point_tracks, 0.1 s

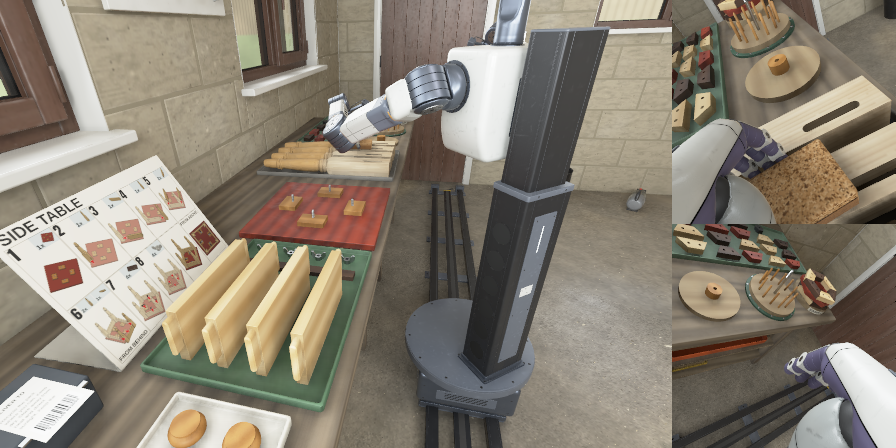R 553 -583 1506, 3 88 48, -41 -42 81, 96, tips 15 -12 123, 21 106 124, 4 106 125, -13 107 122, -28 104 102. L 106 -359 1584, 29 87 41, -23 47 -85, 56, tips 15 -10 124, 21 -81 125, 5 -80 125, -12 -79 122, -28 -77 109. Base. Camera 1284, -3 -88 -47
0: (470.2, 53.5, 1.449)
1: (476.0, 86.5, 1.459)
2: (456.7, 83.5, 1.553)
3: (0.015, -0.012, 0.123)
4: (0.021, 0.106, 0.124)
5: (0.004, 0.106, 0.125)
6: (-0.013, 0.107, 0.122)
7: (-0.028, 0.104, 0.102)
10: (351.5, 115.4, 1.535)
11: (357.3, 144.6, 1.552)
12: (360.2, 139.9, 1.616)
13: (0.015, -0.010, 0.124)
14: (0.021, -0.081, 0.125)
15: (0.005, -0.080, 0.125)
16: (-0.012, -0.079, 0.122)
17: (-0.028, -0.077, 0.109)
base: (0.000, 0.000, 0.000)

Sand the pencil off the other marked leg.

0: (469.9, 53.7, 1.450)
1: (475.8, 86.6, 1.460)
2: (456.5, 83.6, 1.554)
10: (354.9, 117.2, 1.535)
11: (361.0, 145.8, 1.557)
12: (363.3, 142.1, 1.609)
13: (0.015, -0.054, 0.112)
14: (0.020, -0.058, 0.121)
15: (0.004, -0.068, 0.123)
16: (-0.012, -0.072, 0.121)
17: (-0.028, -0.076, 0.109)
